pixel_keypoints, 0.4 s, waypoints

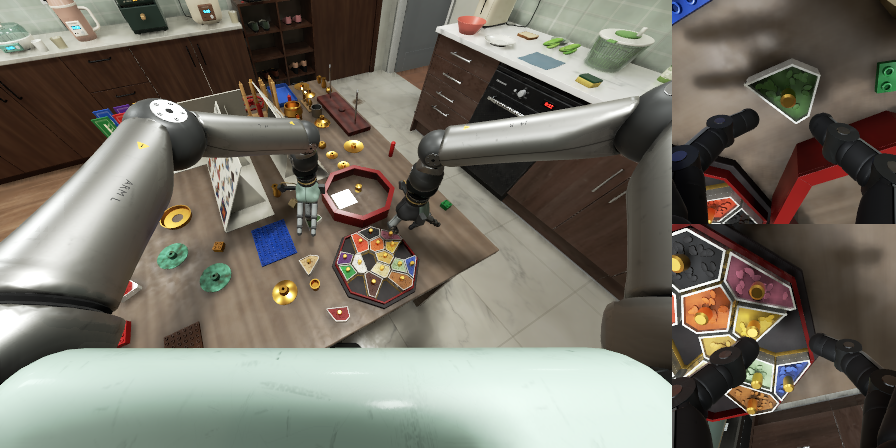R 220 14 724, 3 55 83, 96 -24 13, 36, tips 0 -28 145, 23 98 133, 0 26 146, -23 103 129. L -88 -47 803, 0 58 81, 8 -81 58, 36, tips 0 28 144, 23 -102 130, 0 -26 147, -23 -103 129. Base. Head 0 56. Camera 720, 0 -56 -83

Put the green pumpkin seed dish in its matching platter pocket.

R576471500558509499575501501t500500500i500503497m500500500r500500500 L472453538476479529475493538t500494501i500500499m500506500r500501500 B500500500 E501499
